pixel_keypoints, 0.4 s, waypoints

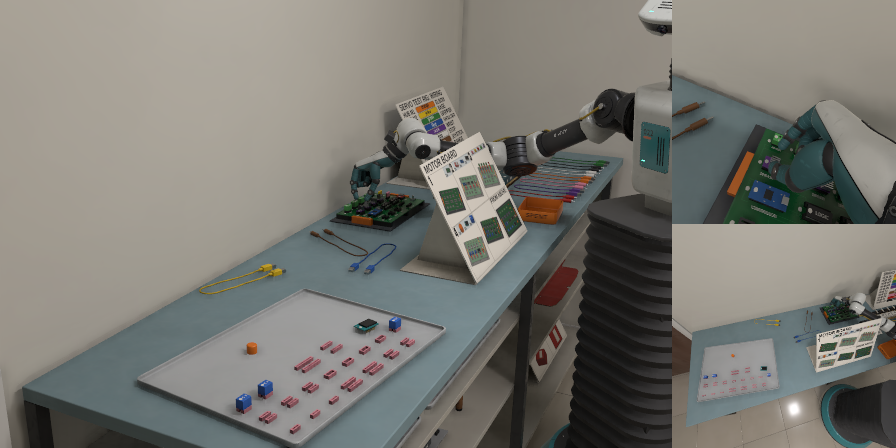R 73 -80 2296, -20 98 3, -87 -19 45, 8, tips 16 30 125, 15 63 125, 7 43 67, -10 42 59, -22 40 54. Base. Camera 722, 0 -95 -31

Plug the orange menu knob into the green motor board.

R534322499534387500522385502t499500500i500500500m500500504r500499507l500500504 B500500500
